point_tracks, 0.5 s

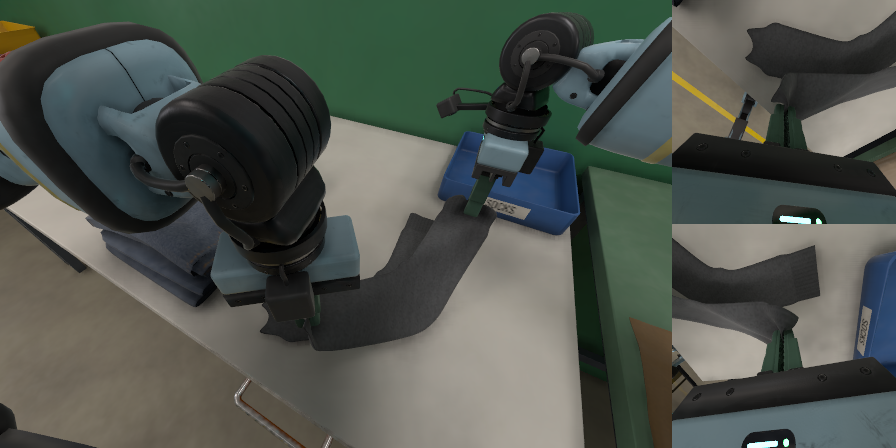R 217 -29 432, -4 75 66, 46 -57 68, 4. L -32 98 301, 7 70 71, 99 -13 4, 4. Base. Head 10 45. Camera 1223, 0 -71 -71
0: (507.1, 130.9, 0.353)
1: (471.7, 208.9, 0.424)
2: (473.4, 201.1, 0.440)
10: (284.4, 241.5, 0.216)
11: (316.6, 310.9, 0.302)
12: (295.2, 314.0, 0.301)
base: (0.000, 0.000, 0.000)
head: (0.174, 0.787)

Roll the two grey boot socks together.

0: (475.4, 151.9, 0.401)
1: (448.3, 219.1, 0.471)
2: (450.7, 211.3, 0.488)
10: (275.9, 253.5, 0.263)
11: (306.1, 310.3, 0.349)
12: (286.8, 313.1, 0.348)
head: (0.173, 0.788)
